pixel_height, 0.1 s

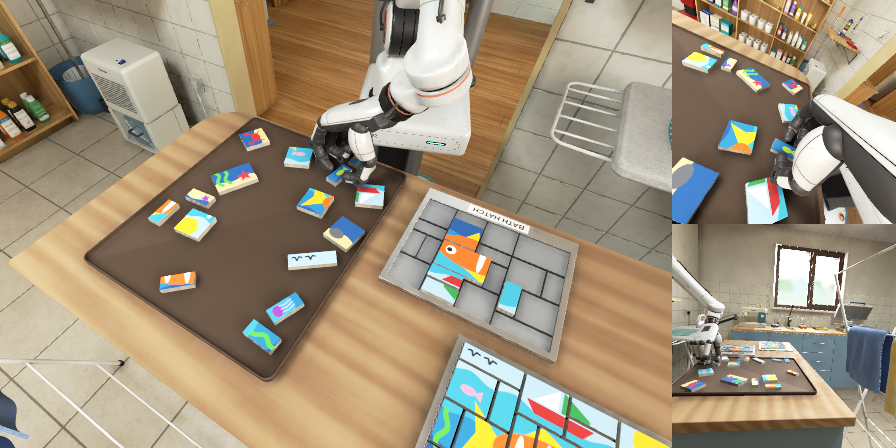R 4 517 541, -12 98 -13, -75 0 66, 12, tips 24 43 155, 25 90 157, 9 62 105, -14 57 94, -30 56 85. Base. Camera 526, 0 78 63, 100 0 0

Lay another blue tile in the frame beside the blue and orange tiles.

R337175009500500500497t500503500i500497500m500501500r499500500l500500500
